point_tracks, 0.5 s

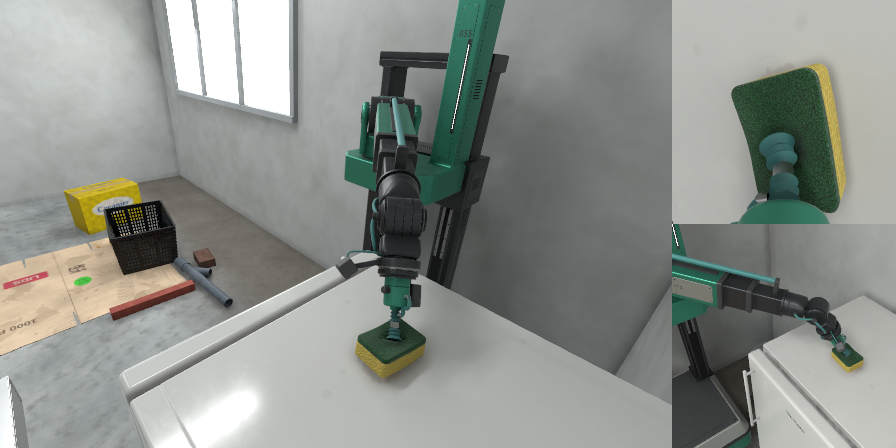R 89 181 506, -9 98 -15, -58 7 81, 40. Camera 407, 5 -90 -44
0: (397.5, 262.6, 0.524)
1: (407.5, 345.2, 0.482)
2: (379.1, 336.6, 0.531)

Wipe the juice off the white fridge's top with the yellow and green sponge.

0: (412.7, 233.1, 0.620)
1: (421.9, 300.0, 0.581)
2: (396.9, 295.7, 0.629)
